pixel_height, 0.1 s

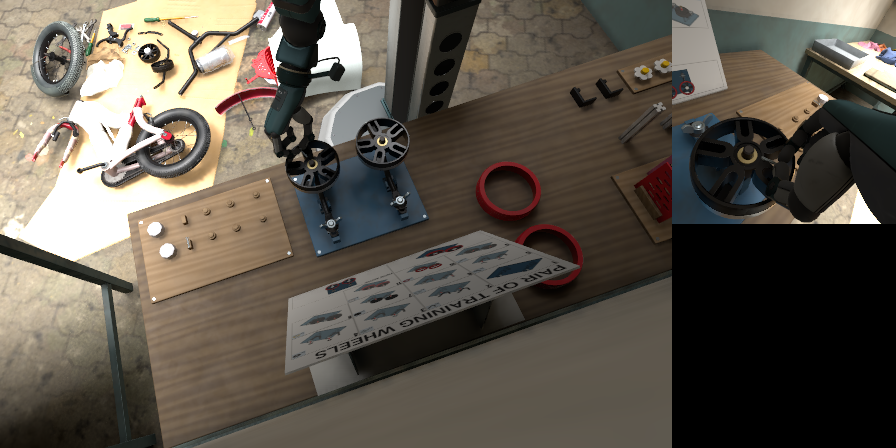R -127 722 420, 24 92 -30, -78 0 -63, 0, tips 18 36 106, 19 54 108, 7 44 67. Base. Camera 825, -7 94 34, 100 7 0

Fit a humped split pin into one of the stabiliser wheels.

R301151102500500499501t500502499i501498498m500500501 B500500500
